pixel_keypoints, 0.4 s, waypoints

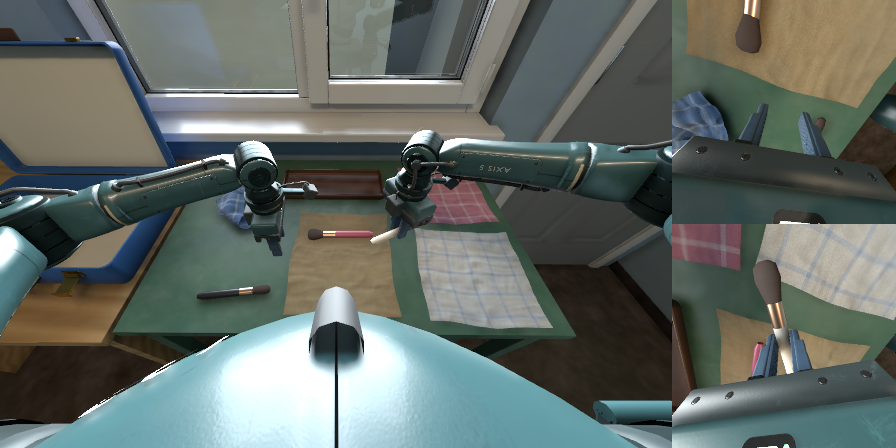R 150 13 572, 0 65 76, 44 68 -58, 18. L -132 41 547, -1 65 76, 5 76 -65, 44. Base. Head 0 50. Camera 1268, 0 -65 -76

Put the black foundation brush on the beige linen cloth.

R524462517518508512521523517 L379518426396589436402551441 B500500500
